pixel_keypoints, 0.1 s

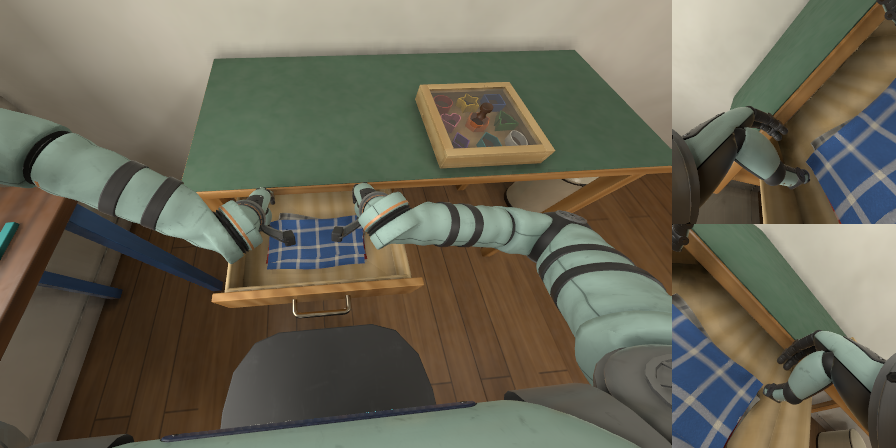R 53 -35 547, -4 34 94, -8 -94 33, 32, tips 13 17 105, 18 62 105, 3 62 105. L -153 -21 535, -3 34 94, 8 94 -33, 56, tips 13 -5 104, 18 -74 105, 3 -74 105. Base. Head -5 50. Camera 1255, 2 -45 -89

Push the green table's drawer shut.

R536424440528486446524451455t500499500i500500500m500500500 L407434437425505441427453454t500505500i500496500m500496500 B500500500
